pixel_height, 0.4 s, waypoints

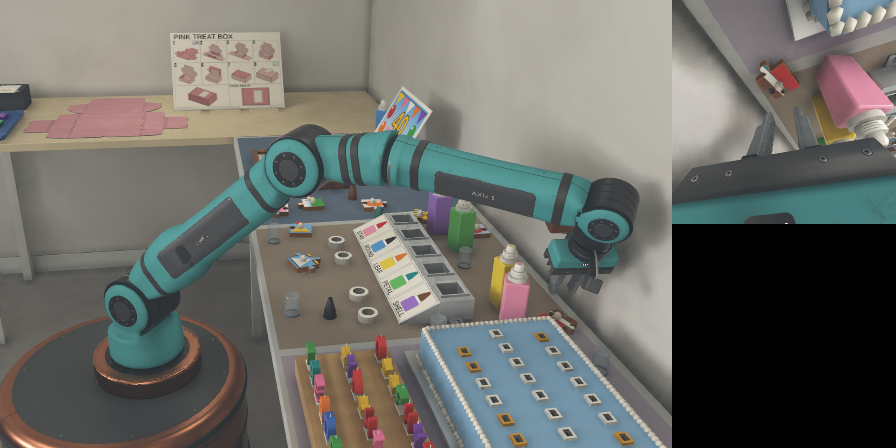R 437 628 1124, -5 89 46, -99 0 -10, 27. Base. Camera 710, 1 41 91, 100 -2 0

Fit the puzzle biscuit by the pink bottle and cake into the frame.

R558310029500500500500 B500500500
